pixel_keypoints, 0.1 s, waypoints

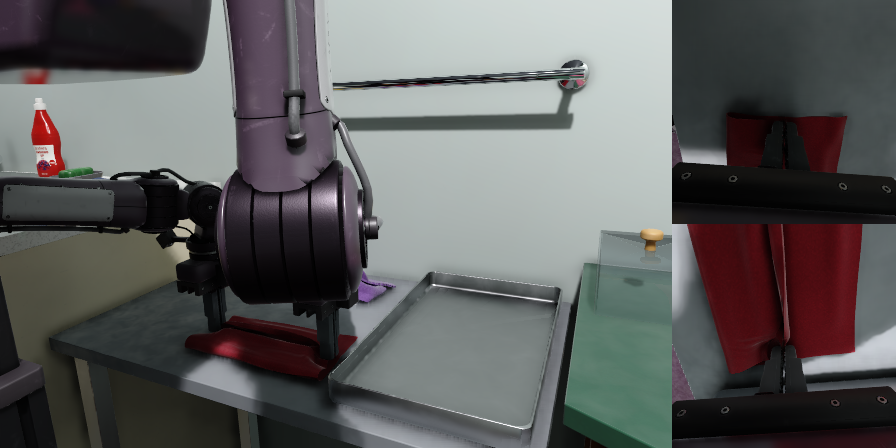R -10 187 749, 4 97 24, 47 -23 85, 3. L -202 169 849, 4 97 24, 48 -23 85, 3. Base. Camera 1104, -4 -97 -25

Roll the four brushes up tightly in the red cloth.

R489570502490686503495678498 L374546500385643498378649503 B500500500
